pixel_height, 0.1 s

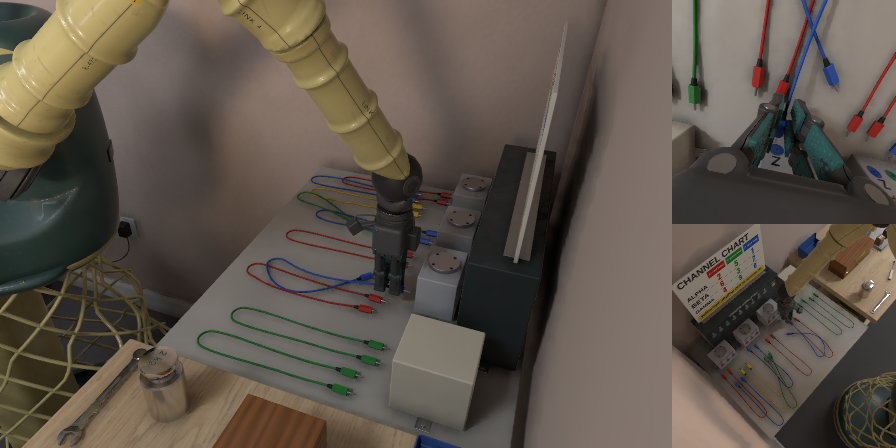R 104 659 795, 0 100 0, 38 0 93, 13. Base. Camera 709, 0 55 83, 100 0 0

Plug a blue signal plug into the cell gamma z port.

R390280050500500500488 B500500500
